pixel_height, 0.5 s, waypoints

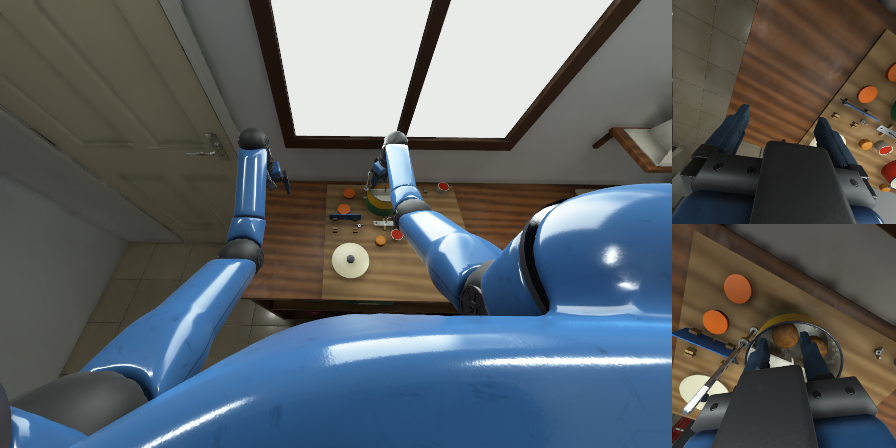R 186 750 644, -8 99 11, 81 0 59, 45. L -226 647 498, 0 100 0, 97 0 26, 94. Base. Camera 893, 0 87 49, 100 0 0

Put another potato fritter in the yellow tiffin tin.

R382193178495483496511 B500500500
